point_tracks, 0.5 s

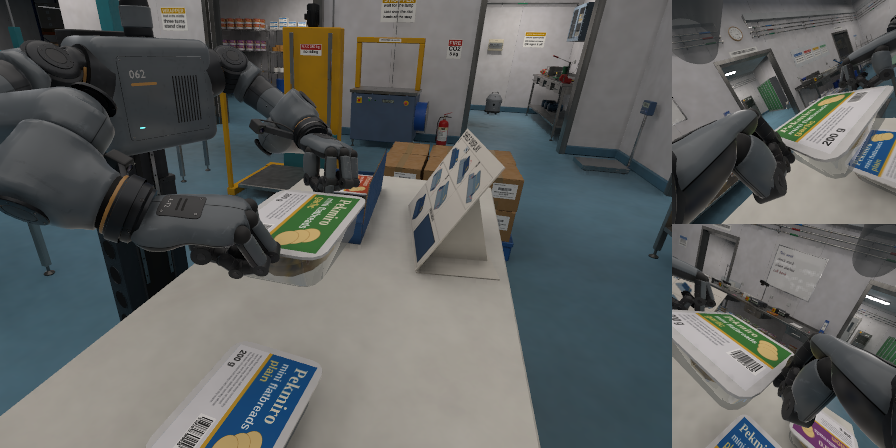R -90 51 449, 37 70 61, 93 -31 -20, 0, tips 24 44 81, 24 48 124, 6 44 75, -13 41 67. L -10 -35 639, 9 99 -8, -62 12 78, 0, tips 24 -44 81, 24 -48 124, 6 -44 75, -13 -40 67. Base. Camera 476, 3 -91 -42
0: (196.7, 189.5, 0.376)
1: (250.0, 269.8, 0.451)
2: (265.2, 264.8, 0.447)
3: (0.024, 0.044, 0.081)
4: (0.024, 0.048, 0.124)
5: (0.006, 0.044, 0.075)
6: (-0.013, 0.041, 0.067)
10: (323.1, 131.1, 0.649)
11: (325.5, 202.6, 0.647)
12: (332.8, 200.6, 0.632)
13: (0.024, -0.044, 0.081)
14: (0.024, -0.048, 0.124)
15: (0.006, -0.044, 0.075)
16: (-0.013, -0.040, 0.067)
base: (0.000, 0.000, 0.000)

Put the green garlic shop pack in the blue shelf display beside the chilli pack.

0: (202.7, 186.0, 0.383)
1: (253.8, 265.8, 0.458)
2: (268.9, 260.8, 0.454)
3: (0.024, 0.045, 0.081)
4: (0.024, 0.055, 0.126)
6: (-0.013, 0.040, 0.067)
10: (320.6, 130.0, 0.646)
11: (323.0, 201.9, 0.644)
12: (330.2, 199.9, 0.629)
13: (0.024, -0.044, 0.080)
14: (0.024, -0.055, 0.126)
base: (-0.064, -0.001, 0.050)
